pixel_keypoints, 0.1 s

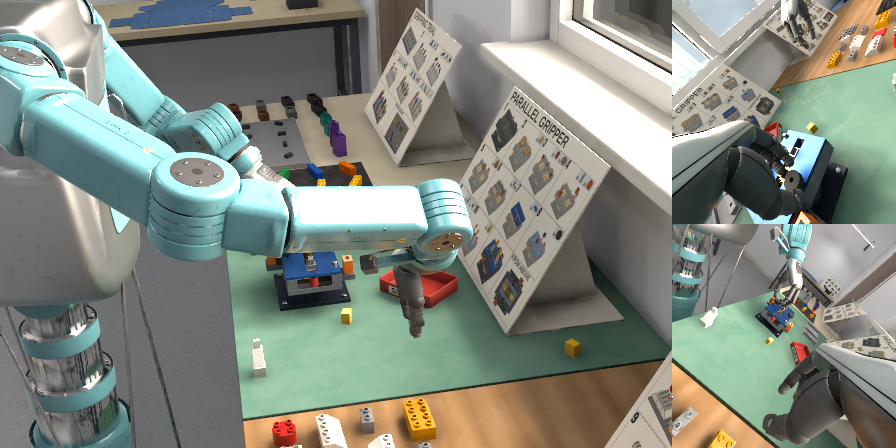R 101 126 1225, 6 90 42, -13 -41 90, 18, tips 15 24 124, 15 70 126, 6 43 74. L -86 32 1542, 11 91 40, -94 -4 34, 30, tips 15 -24 124, 24 -70 125, 6 -69 125. Base. Camera 773, -6 -90 -42

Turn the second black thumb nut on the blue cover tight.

R571519500577649502571630499t500500500i500500500m500500500 L438431498432531494464525506t500500500i501500500m500501500 B500500500
